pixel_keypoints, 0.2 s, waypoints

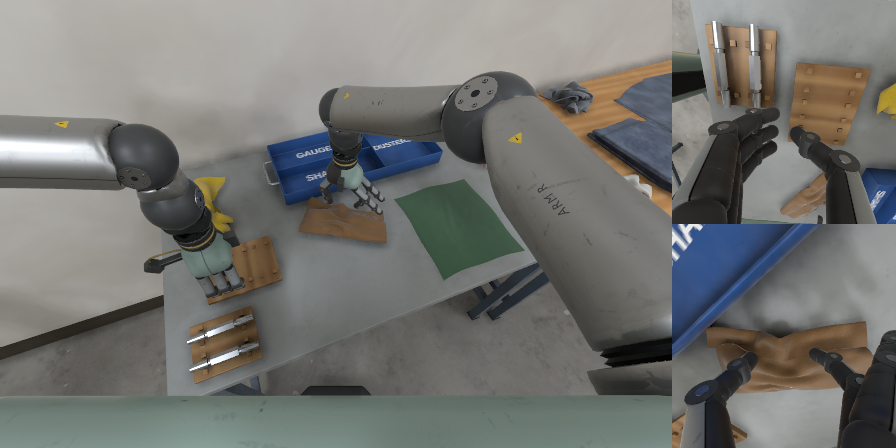R 21 -63 800, 0 59 81, 98 17 -12, 59, tips 0 -40 145, 23 103 129, 0 37 146, -23 103 129. L -222 108 582, 1 59 81, -36 -75 55, 12, tips 0 16 145, 23 -14 146, 0 -14 147, -23 -14 147. Base. Head 0 54. Camera 668, 0 -58 -81

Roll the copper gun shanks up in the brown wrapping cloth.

R508418504496463501517467507t500505500i500499500m500495500r500499500 L369531501390569497392585503t500500500i500500500m500500500r500500500 B500500500 E499500
